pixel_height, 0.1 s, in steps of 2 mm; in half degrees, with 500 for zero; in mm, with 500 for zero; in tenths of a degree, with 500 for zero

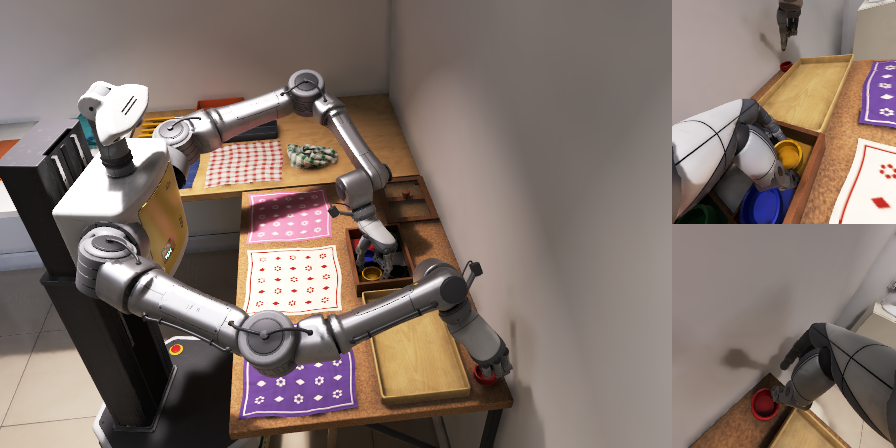R 290 934 694, 30 94 16, 46 0 -89, 17, tips 15 27 134, 17 73 135, 7 47 81, -11 43 71. L 59 990 1021, -17 96 -24, -82 0 58, 33, tips 13 -15 134, 17 -80 135, 7 -49 67, -11 -46 60. Base. Camera 1805, -2 63 78, 100 4 0

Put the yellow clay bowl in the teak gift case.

R493361436500500500501t500500500i500500500m500500500r500499501 L372272408500500500506t500503500i500493500m500501506r500502505
